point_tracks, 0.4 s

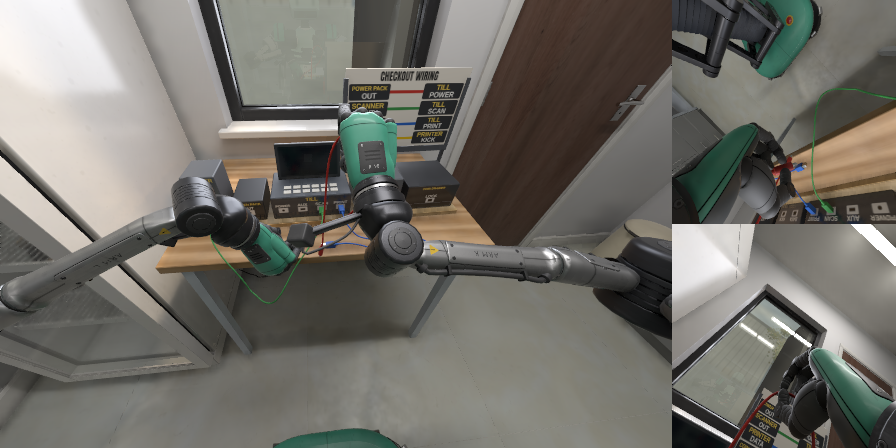R 12 -151 375, -17 -48 86, -4 -87 -49, 0, tips 18 38 107, 20 51 109, 7 45 64, -10 43 56, -22 42 51. L -109 46 484, 24 -18 96, -34 -94 -9, 1, tips 18 -34 107, 18 -56 109, 7 -44 66, -10 -41 59, -21 -40 54. Base. Head -6 34. Camera 1282, 1 -73 -68
0: (361.8, 145.8, 0.271)
1: (342.6, 139.3, 0.380)
2: (342.3, 126.5, 0.370)
3: (0.018, 0.038, 0.107)
4: (0.020, 0.051, 0.109)
5: (0.007, 0.045, 0.064)
6: (-0.010, 0.043, 0.056)
7: (-0.022, 0.042, 0.051)
10: (251.6, 263.5, 0.369)
11: (282.9, 239.6, 0.483)
12: (286.3, 248.6, 0.485)
13: (0.018, -0.034, 0.107)
14: (0.018, -0.056, 0.109)
15: (0.007, -0.044, 0.066)
16: (-0.010, -0.041, 0.059)
17: (-0.021, -0.040, 0.054)
base: (0.000, 0.000, 0.000)
head: (-0.100, 0.602)

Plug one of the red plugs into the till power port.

0: (362.8, 175.2, 0.301)
1: (339.5, 167.9, 0.412)
2: (338.6, 156.8, 0.403)
3: (0.018, 0.044, 0.104)
4: (0.020, 0.046, 0.105)
6: (-0.011, 0.043, 0.056)
7: (-0.021, 0.042, 0.052)
10: (241.5, 260.4, 0.384)
11: (278.0, 237.1, 0.494)
12: (278.8, 246.0, 0.498)
13: (0.018, -0.037, 0.105)
14: (0.019, -0.050, 0.106)
head: (-0.101, 0.602)
